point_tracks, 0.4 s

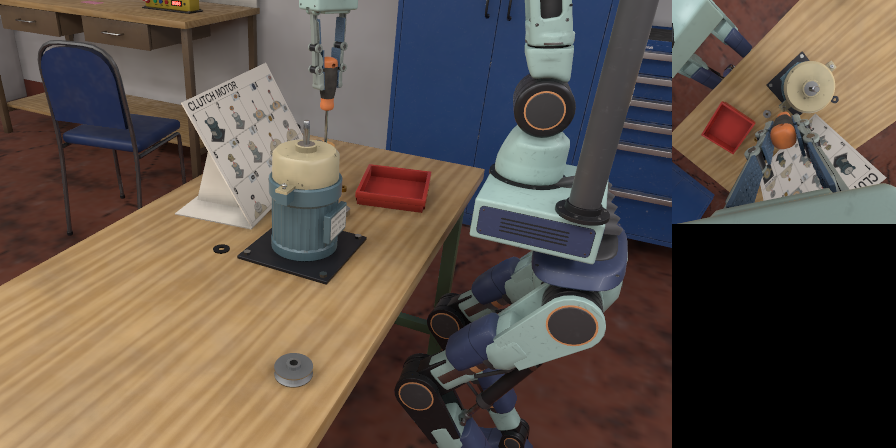R -16 -284 1110, -2 91 42, -78 25 -58, 30. Base. Camera 606, 4 -88 -46
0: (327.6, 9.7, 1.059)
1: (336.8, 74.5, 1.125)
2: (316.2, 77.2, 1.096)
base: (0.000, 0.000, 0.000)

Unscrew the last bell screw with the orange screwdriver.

0: (328.1, 5.6, 1.057)
1: (331.3, 71.8, 1.111)
2: (322.0, 72.4, 1.103)
